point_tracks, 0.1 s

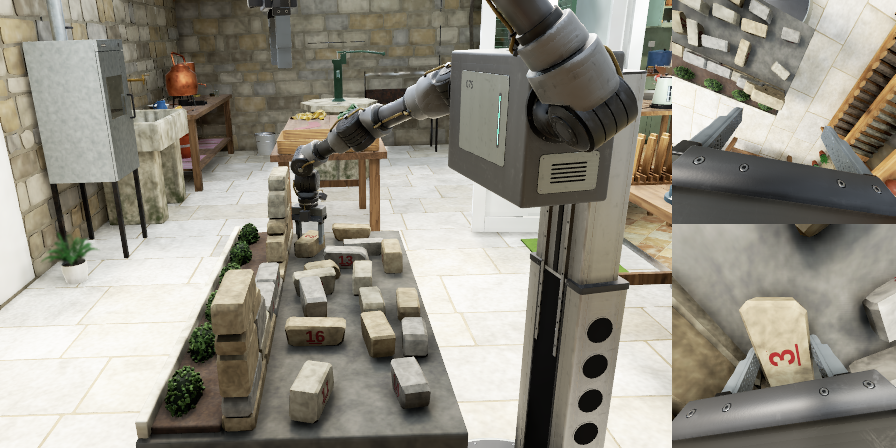R -88 53 1911, 3 95 31, 94 8 -33, 67. L -87 -261 882, 3 95 32, 19 31 -93, 110. Base. Camera 702, -3 -95 -32
0: (307.7, 204.9, 1.874)
1: (297.9, 237.4, 1.926)
2: (321.2, 239.5, 1.897)
10: (274.8, -24.8, 0.843)
11: (284.0, 59.2, 0.821)
12: (276.2, 56.7, 0.942)
base: (0.000, 0.000, 0.000)

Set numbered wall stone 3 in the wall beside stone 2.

0: (308.7, 204.9, 1.873)
1: (300.4, 237.5, 1.923)
2: (320.5, 239.4, 1.899)
10: (275.1, -24.8, 0.843)
11: (284.3, 59.2, 0.821)
12: (276.5, 56.6, 0.942)
